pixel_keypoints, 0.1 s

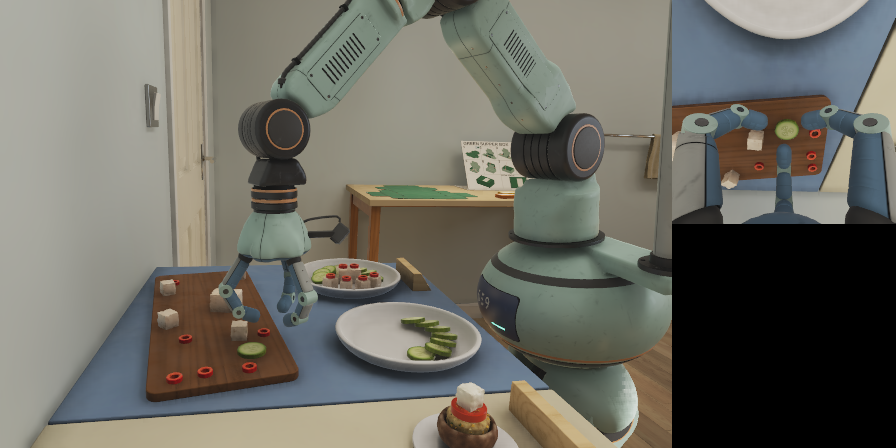R -82 129 629, -1 98 17, -25 17 -95, 41, tips 0 -28 132, 25 15 133, -25 14 132. Base. Camera 309, 3 -98 -20

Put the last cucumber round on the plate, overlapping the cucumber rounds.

R423517482434637480411659490t500500500i500500500m501499500
